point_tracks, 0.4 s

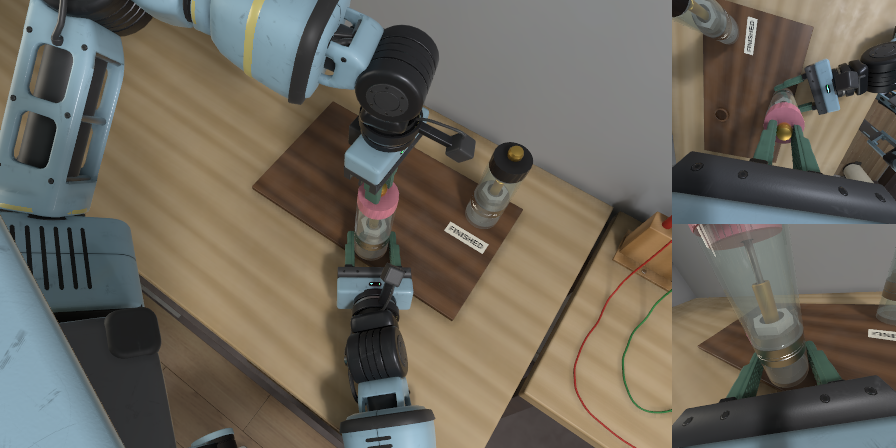R 59 27 817, 1 -73 68, 100 1 0, 57. L 59 -51 674, -1 47 88, -58 72 -38, 21. Base. Camera 774, 1 -46 -89
0: (373.5, 300.2, 0.736)
1: (347.1, 239.0, 0.817)
2: (393.8, 239.5, 0.817)
10: (387.4, 130.0, 0.567)
11: (370.0, 196.2, 0.666)
12: (386.5, 175.5, 0.681)
base: (0.000, 0.000, 0.000)

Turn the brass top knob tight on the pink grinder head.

0: (373.6, 300.2, 0.735)
1: (350.5, 238.9, 0.817)
2: (390.4, 239.4, 0.817)
10: (387.6, 131.7, 0.569)
11: (371.2, 187.2, 0.675)
12: (385.7, 186.3, 0.676)
